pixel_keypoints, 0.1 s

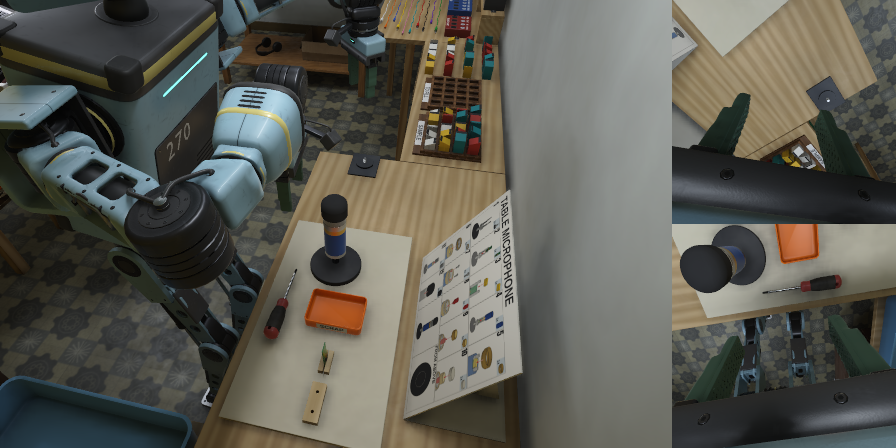R -84 -66 846, 1 71 70, -16 70 -70, 80. L 59 -317 1017, 3 71 71, -47 -62 63, 62. Base. Camera 889, -2 -70 -71

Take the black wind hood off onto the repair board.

R461369563471422554459469559 L528212545517278539538298544 B500500500
